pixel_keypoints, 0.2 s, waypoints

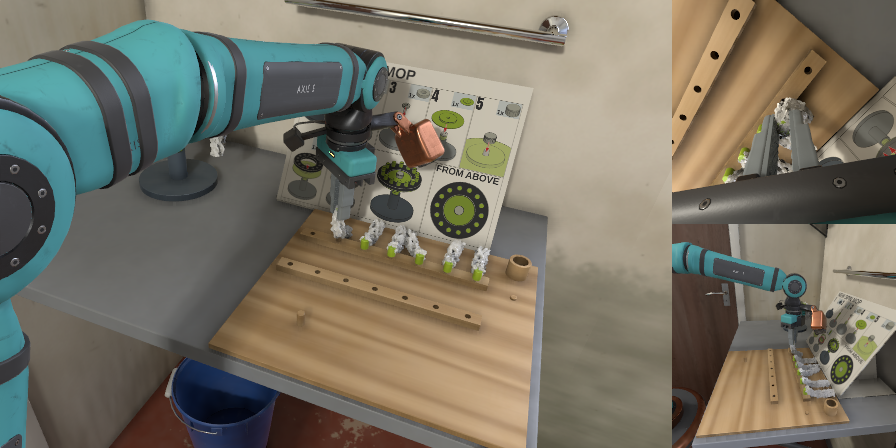R 7 -25 855, -7 82 56, -48 -53 71, 13. Camera 545, 7 -83 -56

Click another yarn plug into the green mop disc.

R506326468502436474499427466
